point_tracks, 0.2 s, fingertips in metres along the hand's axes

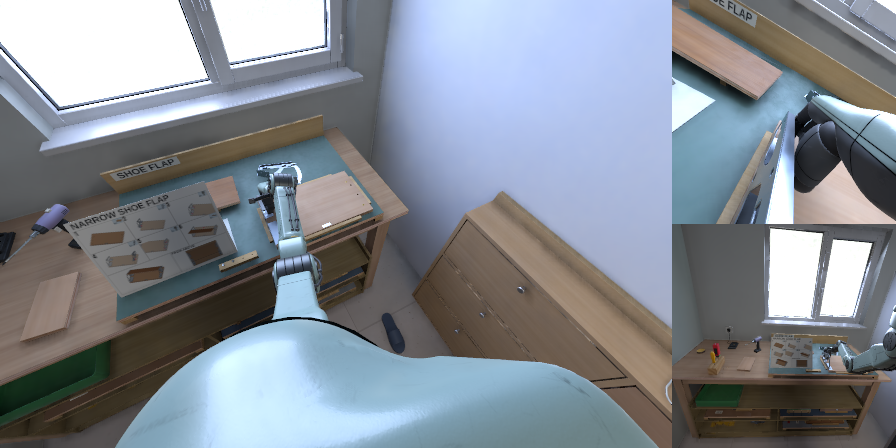R -282 -65 1034, -16 64 75, -44 -73 52, 0, tips 22 44 129, 25 66 131, 8 54 76, -13 52 67. Base. Head -26 54. Camera 863, 0 -59 -80
0: (265.1, 185.2, 0.944)
1: (267.3, 208.8, 1.029)
2: (265.8, 205.4, 1.039)
3 thumb: (0.022, 0.044, 0.129)
4 index: (0.025, 0.066, 0.131)
5 middle: (0.008, 0.054, 0.076)
6 ring: (-0.013, 0.052, 0.067)
base: (0.000, 0.000, 0.000)
head: (-0.456, 0.935)

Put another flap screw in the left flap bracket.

0: (265.1, 185.2, 0.944)
1: (267.3, 208.9, 1.029)
2: (265.8, 205.4, 1.040)
3 thumb: (0.023, 0.050, 0.126)
4 index: (0.026, 0.060, 0.127)
6 ring: (-0.013, 0.051, 0.068)
